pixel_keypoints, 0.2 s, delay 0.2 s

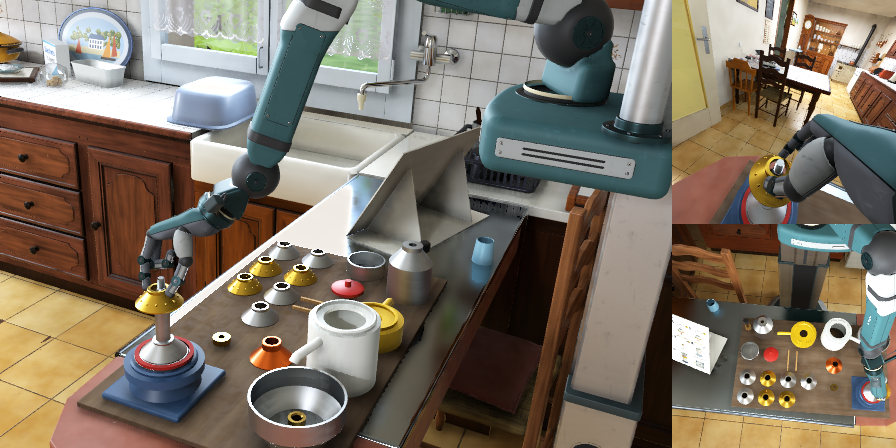R -283 97 1128, -24 97 -5, -90 -21 37, 19, tips 16 22 124, 15 68 125, 7 44 66. Camera 750, 6 -92 -39

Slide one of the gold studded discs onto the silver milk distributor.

R343536522331645525319639520t500506499i501494499m500500500
